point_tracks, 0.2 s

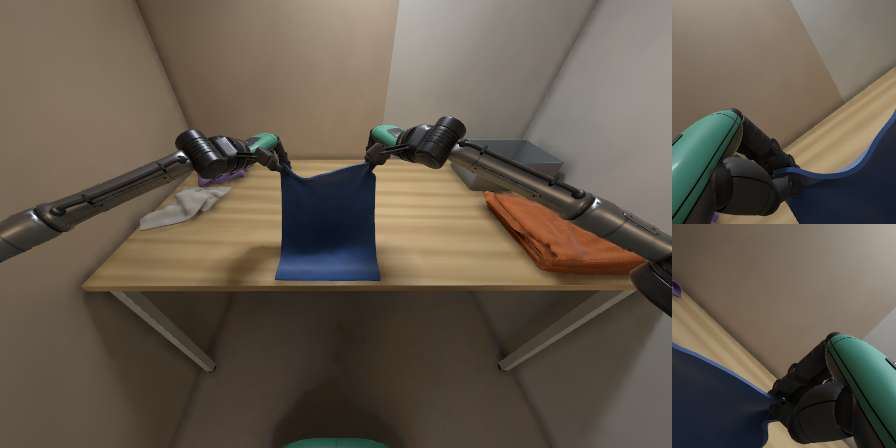R 91 -157 570, -17 34 93, -30 -91 28, 0, tips 16 43 123, 23 52 126, 5 47 125, -13 47 122, -28 49 109. L -133 -143 577, 28 35 89, -23 93 -29, 0, tips 17 -42 125, 23 -53 127, 6 -50 126, -13 -47 122, -28 -49 110. Base. Head 0 34. Camera 508, 0 -75 -66
0: (389.2, 126.4, 0.459)
1: (372.0, 164.4, 0.567)
2: (369.3, 157.8, 0.573)
3: (0.016, 0.043, 0.123)
4: (0.023, 0.052, 0.126)
5: (0.005, 0.047, 0.125)
6: (-0.013, 0.047, 0.122)
7: (-0.028, 0.049, 0.109)
10: (255.5, 134.7, 0.470)
11: (282.1, 170.7, 0.574)
12: (284.4, 164.1, 0.580)
13: (0.017, -0.042, 0.125)
14: (0.023, -0.053, 0.127)
15: (0.006, -0.050, 0.126)
16: (-0.013, -0.047, 0.122)
17: (-0.028, -0.049, 0.110)
base: (0.000, 0.000, 0.000)
head: (0.001, 0.602)

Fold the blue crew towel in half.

0: (386.0, 132.0, 0.488)
1: (370.2, 167.5, 0.596)
2: (367.6, 161.2, 0.601)
3: (0.022, 0.081, 0.099)
4: (0.018, 0.024, 0.112)
5: (0.005, 0.036, 0.118)
7: (-0.028, 0.050, 0.109)
10: (260.0, 139.9, 0.498)
11: (284.5, 173.6, 0.602)
12: (286.7, 167.3, 0.608)
13: (0.022, -0.085, 0.098)
14: (0.018, -0.024, 0.112)
15: (0.006, -0.037, 0.118)
17: (-0.028, -0.050, 0.110)
head: (0.001, 0.600)
